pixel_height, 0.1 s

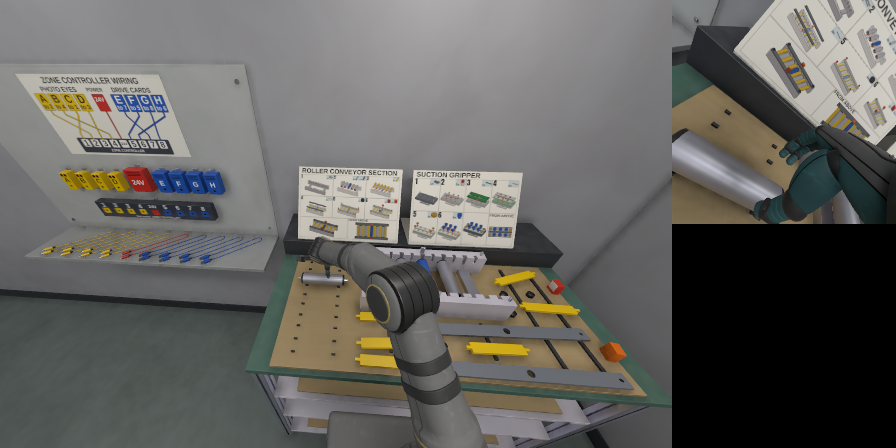R -16 619 556, 1 100 -1, 31 0 95, 56, tips 12 5 104, 18 73 106, 3 74 106. Base. Camera 714, 0 60 80, 100 0 0

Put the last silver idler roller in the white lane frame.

R324268088500481501501t500499500i500500500m500500500
